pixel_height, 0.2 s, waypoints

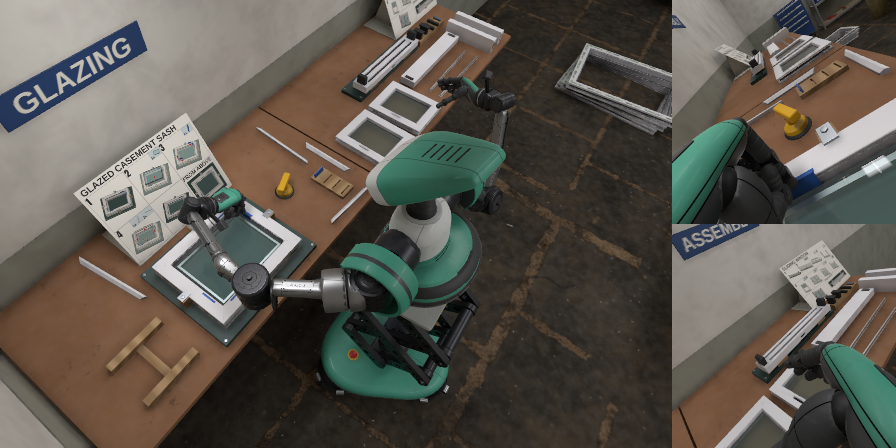R 404 960 1161, -84 52 15, 18 0 98, 96, tips 15 -12 123, 21 106 124, 4 106 125, -13 107 122, -28 104 102. L -248 1180 804, 24 95 18, -56 29 -78, 0, tips 21 -44 81, 18 -47 124, 6 -44 74, -10 -41 66, -22 -39 60. Base. Camera 1263, 4 84 54, 100 -5 0

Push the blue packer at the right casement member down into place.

R438092303500500500500 L241213070498500501500t500499500i499496501m500500500r500500500l500500500 B500500500
